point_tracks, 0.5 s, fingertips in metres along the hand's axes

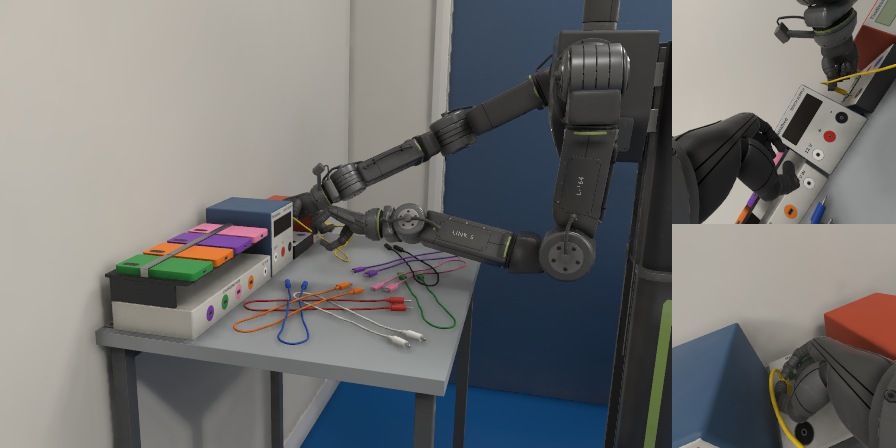R -146 2 1505, -60 67 -44, -66 -9 75, 0, tips 15 31 90, 17 45 91, 5 38 54, -9 36 49, -18 34 44. L -42 32 1328, -77 61 17, 57 79 -22, 7, tips 15 -26 91, 15 -53 92, 5 -36 62, -9 -34 56, -18 -33 50. Base. Camera 1255, 1 -97 -24
0: (304.0, 190.5, 1.558)
1: (274.6, 224.3, 1.497)
2: (269.6, 223.4, 1.512)
3 thumb: (0.015, 0.031, 0.090)
4 index: (0.017, 0.045, 0.091)
5 middle: (0.005, 0.038, 0.054)
6 ring: (-0.009, 0.036, 0.049)
7 little: (-0.018, 0.034, 0.044)
10: (360.3, 202.4, 1.308)
11: (318.3, 243.6, 1.325)
12: (310.9, 233.3, 1.330)
13 thumb: (0.015, -0.026, 0.091)
14 index: (0.015, -0.053, 0.092)
15 middle: (0.005, -0.036, 0.062)
16 ring: (-0.009, -0.034, 0.056)
17 little: (-0.018, -0.033, 0.050)
base: (0.000, 0.000, 0.000)

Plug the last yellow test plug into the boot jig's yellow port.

0: (304.1, 191.1, 1.563)
1: (274.5, 222.9, 1.497)
2: (269.4, 222.4, 1.512)
3 thumb: (0.015, 0.034, 0.089)
4 index: (0.016, 0.043, 0.090)
6 ring: (-0.009, 0.036, 0.048)
10: (360.0, 202.5, 1.308)
11: (318.0, 243.8, 1.325)
12: (310.6, 233.4, 1.331)
13 thumb: (0.015, -0.025, 0.090)
14 index: (0.015, -0.054, 0.091)
15 middle: (0.005, -0.037, 0.062)
